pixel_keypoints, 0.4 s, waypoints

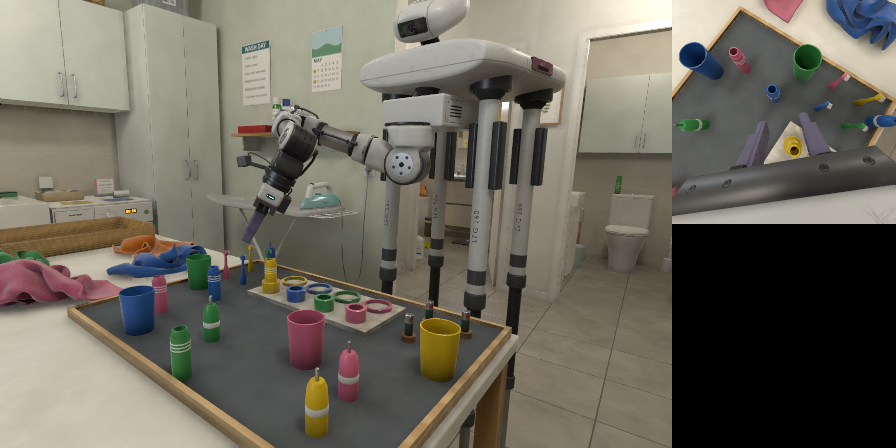R -191 20 860, -51 84 19, -10 -28 96, 43. Base. Camera 333, 2 -98 -17

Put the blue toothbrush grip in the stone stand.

R408444500401531498392518489 B500500500
